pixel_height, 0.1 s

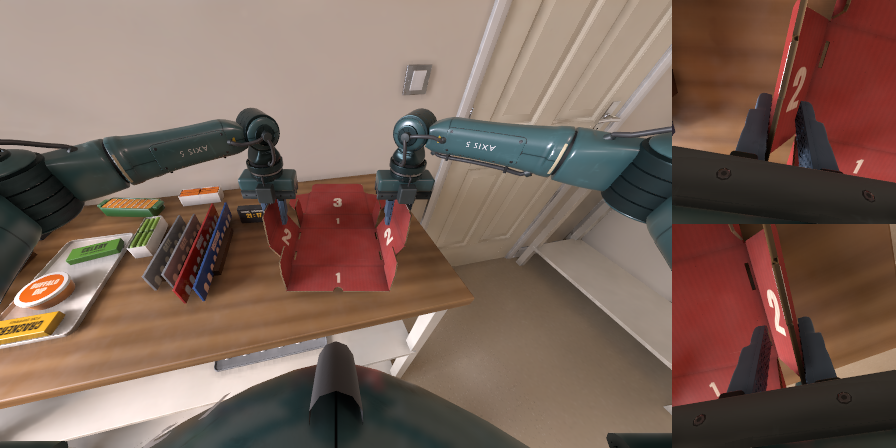R 143 352 407, 1 100 -1, 100 -1 -1, 26. L -141 351 409, -1 100 0, 100 1 0, 23. Base. Head 0 42. Camera 477, 0 67 74, 100 0 0

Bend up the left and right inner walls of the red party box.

R401217130500500500540 L270216131500500500540 B500500500
